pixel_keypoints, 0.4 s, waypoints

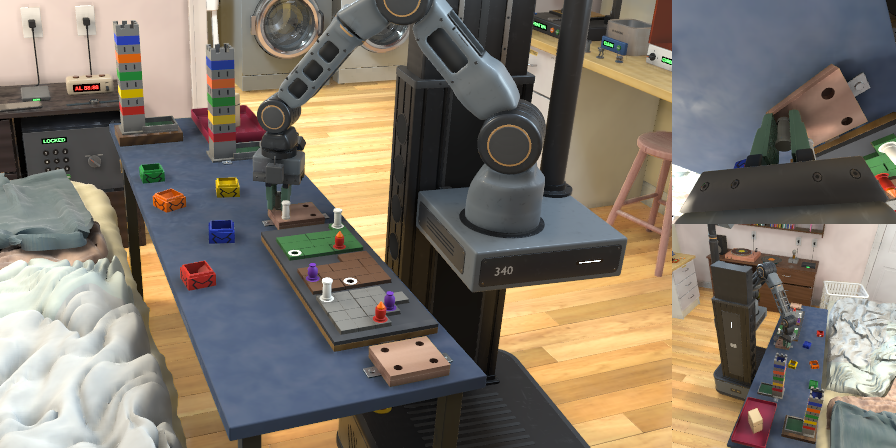R -116 -45 1689, -4 91 42, 99 10 -13, 16. Base. Camera 707, 3 -91 -42

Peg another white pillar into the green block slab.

R443376498438459497447460499
